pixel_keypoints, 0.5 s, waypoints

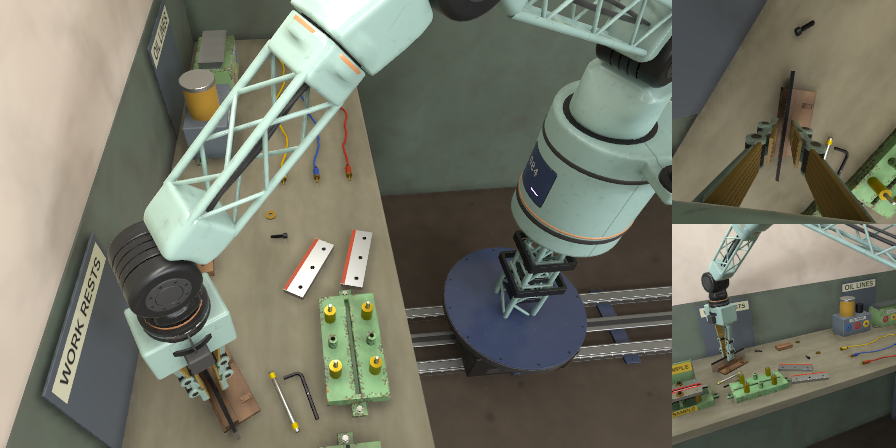R -215 269 802, -2 64 77, 84 -41 36, 22. Base. Camera 849, 0 -64 -77

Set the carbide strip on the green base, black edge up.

R360686501369738505380728495 B500500500
